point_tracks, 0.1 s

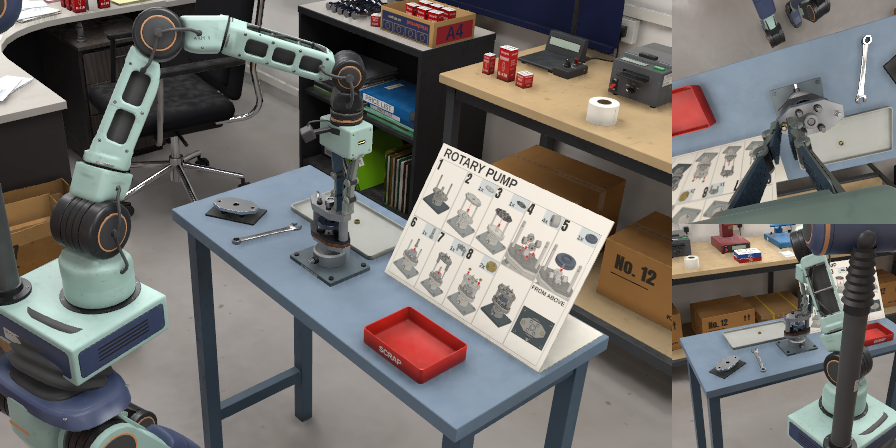R 16 -42 1732, -2 87 49, -63 -39 67, 12. Base. Camera 981, 2 -87 -49
0: (344.4, 148.5, 1.674)
1: (347.9, 205.4, 1.721)
2: (337.8, 199.4, 1.743)
base: (0.000, 0.000, 0.000)

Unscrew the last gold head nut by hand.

0: (344.4, 148.7, 1.673)
1: (348.0, 204.4, 1.725)
2: (337.7, 200.4, 1.739)
